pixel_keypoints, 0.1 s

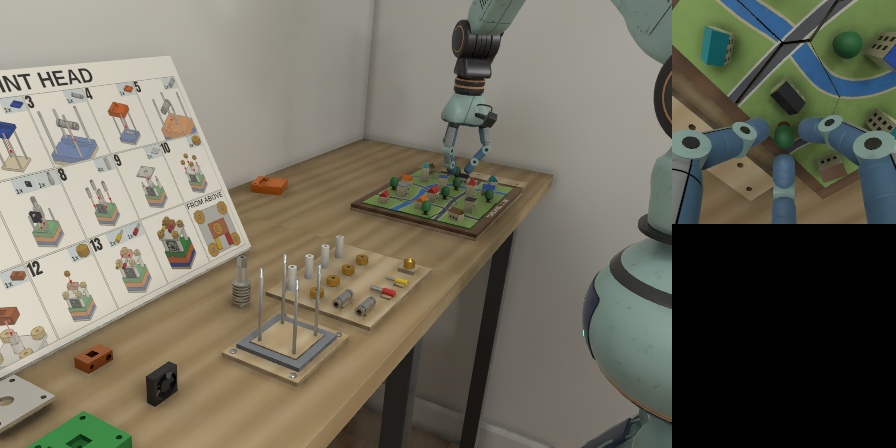R 253 -121 1291, -7 93 35, -98 -13 14, 26, tips 0 -21 147, 18 11 147, -18 10 146. Base. Camera 380, 7 -93 -36

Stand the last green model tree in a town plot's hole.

R631296488634385489612382488t500500500i500500500m500500500
